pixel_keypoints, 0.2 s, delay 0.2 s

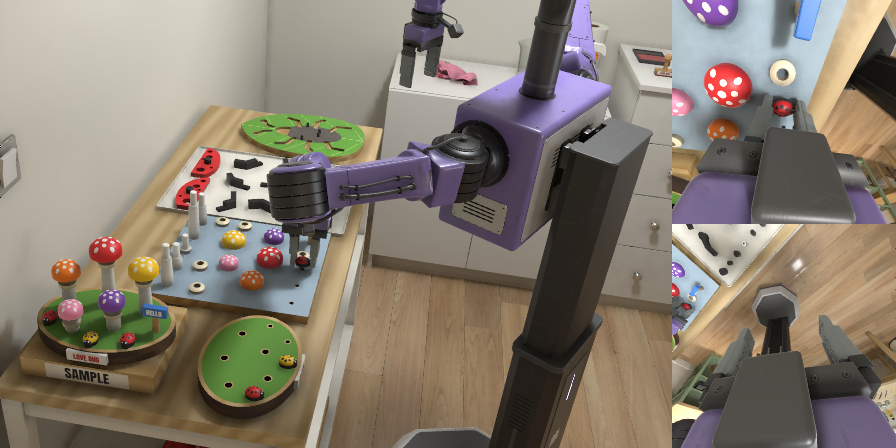R 190 -342 1790, -8 85 52, 61 -37 70, 94. L -69 75 1666, -8 85 52, 99 14 -8, 32. Camera 983, 8 -85 -52

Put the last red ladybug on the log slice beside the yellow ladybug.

R588202500 L468477453470553455460551454
